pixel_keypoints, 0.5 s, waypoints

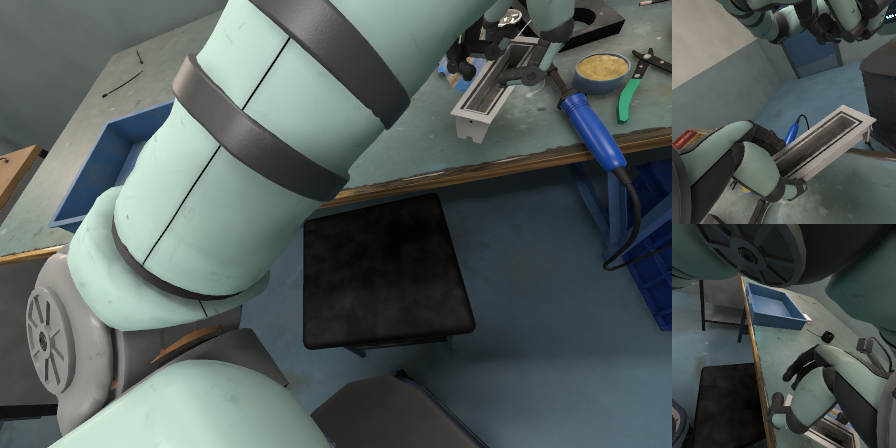R 129 -120 251, 7 72 69, -70 -46 55, 10, tips 14 24 91, 14 56 91, 5 36 62. L 217 -199 356, 18 66 73, -73 -41 55, 32, tips 14 -16 104, 17 -61 105, 4 -60 105. Camera 355, -31 -47 -83

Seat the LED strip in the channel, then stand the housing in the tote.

R704076501661296505633288495t501499500i501500500m500500500 L647104537614260518642265542t502481496i500512497m500507498
